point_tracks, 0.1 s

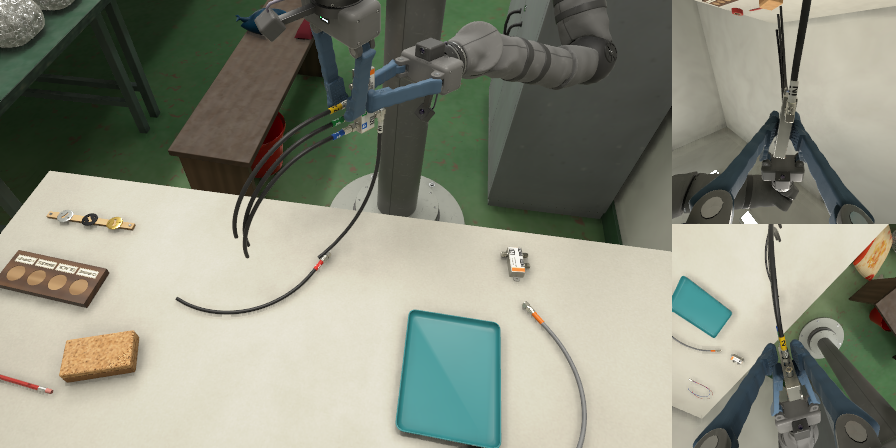R 14 -172 696, 7 59 80, -64 -59 49, 21. L 45 -188 720, -77 43 -47, 64 50 -59, 16. Camera 753, -4 -62 -78
0: (340.1, 25.0, 0.600)
1: (354.6, 109.0, 0.686)
2: (335.8, 95.5, 0.706)
10: (421.3, 71.9, 0.777)
11: (374.2, 99.6, 0.709)
12: (357.4, 91.1, 0.731)

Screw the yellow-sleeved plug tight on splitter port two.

0: (339.9, 24.7, 0.600)
1: (354.4, 108.8, 0.686)
2: (335.6, 95.3, 0.706)
10: (419.9, 71.1, 0.779)
11: (368.4, 100.3, 0.721)
12: (361.7, 88.3, 0.721)
